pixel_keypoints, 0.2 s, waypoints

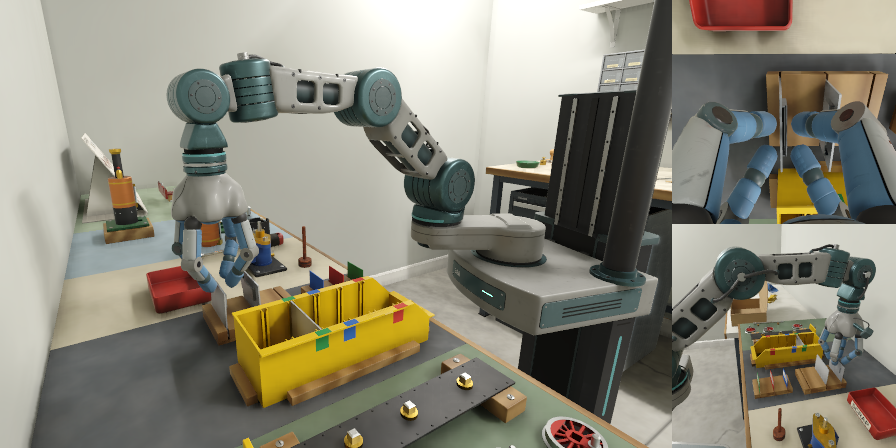R -183 79 589, 1 96 28, 97 5 -24, 27, tips 0 -23 157, 23 0 157, 0 23 157, -23 0 157. Base. Camera 1188, -1 -96 -28

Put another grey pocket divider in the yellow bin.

R374476507371586505393590508t500505500i496500500m500496500r503500500 B500500500
